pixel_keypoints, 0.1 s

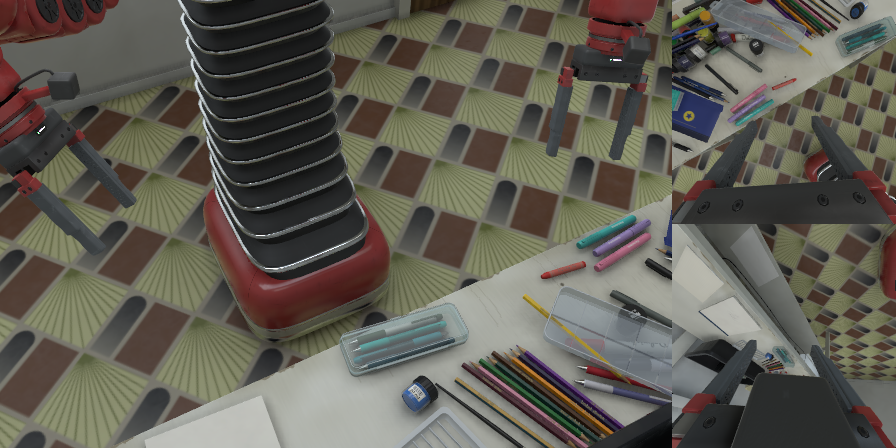R -271 -5 759, 53 71 47, 15 -62 77, 80. L 347 -105 884, -7 89 45, -100 -4 -6, 80. Camera 757, 0 -65 -76

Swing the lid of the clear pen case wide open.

R204391514259543514294467513 L765271512709394511777400511
